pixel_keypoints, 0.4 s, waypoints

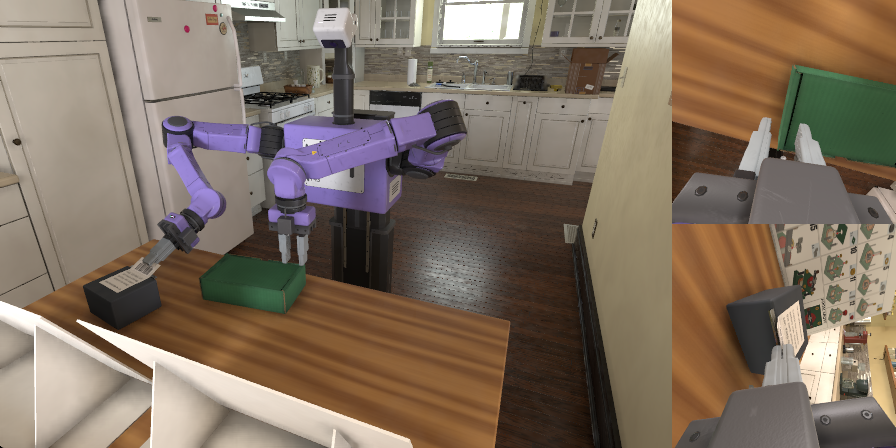R -445 90 1018, -52 69 -51, -25 -69 -68, 0. L -96 77 977, 1 92 40, -96 -10 27, 31. Base. Camera 582, -1 -91 -41

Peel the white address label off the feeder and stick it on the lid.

R349491493316545491313540496 L455476500 B500500500
